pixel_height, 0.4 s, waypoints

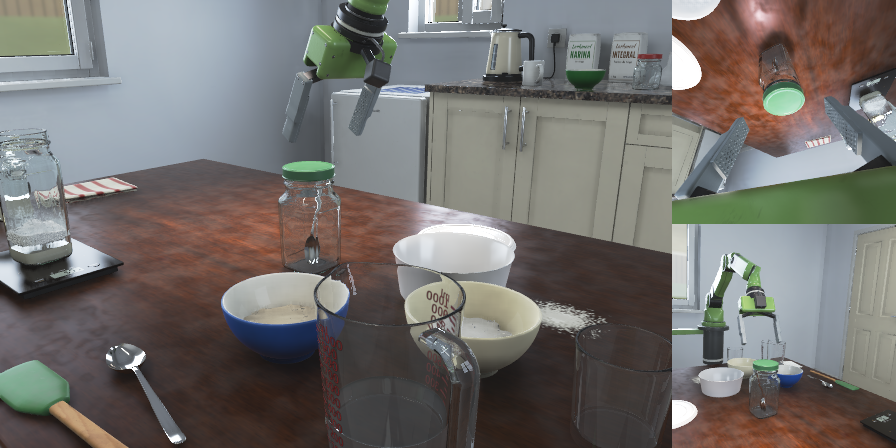R -16 115 813, -31 88 35, -79 -3 -62, 104. Camera 336, 0 30 95, 100 2 0

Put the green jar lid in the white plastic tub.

R324126220503495498500
